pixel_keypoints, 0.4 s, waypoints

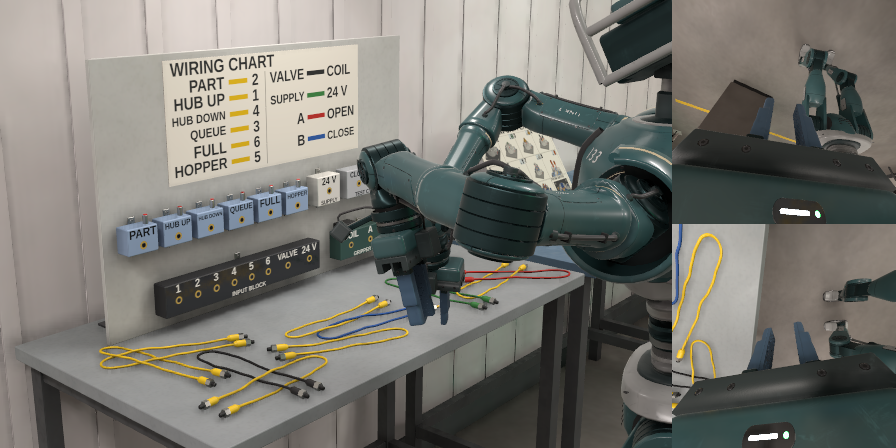R 182 170 1699, 9 87 49, 94 8 -32, 28. L 117 121 1258, 24 96 14, 44 -24 87, 29. Base. Camera 723, -1 -97 -26

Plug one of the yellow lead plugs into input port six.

R593554501583634501608637501 L562505502589621502576638502 B560473469
